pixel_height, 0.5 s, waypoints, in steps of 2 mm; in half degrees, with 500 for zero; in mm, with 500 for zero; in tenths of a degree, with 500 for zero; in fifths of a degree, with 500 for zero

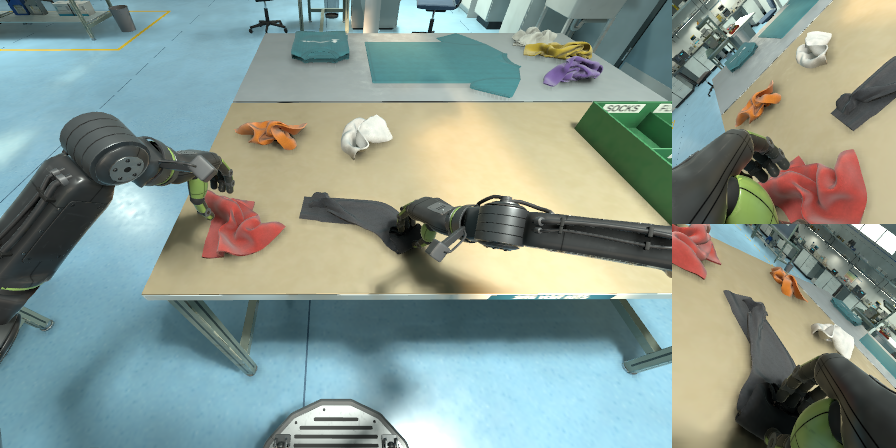R 166 501 387, -10 98 17, -50 -20 85, 30, tips 15 26 124, 21 70 125, 4 72 125, -13 71 122, -28 73 110. L -227 387 384, 0 100 4, -22 4 -97, 54, tips 15 -12 124, 21 -81 125, 4 -81 125, -13 -82 122, -28 -84 109. Base. Head 0 50. Camera 1334, 0 77 64, 100 0 0

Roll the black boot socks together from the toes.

R407239407500500500506t499495501i500503501m500500499r500502500l500502500 L217199474500500500501t501500500i500500500m500500500r500500500l500500500 B500500500
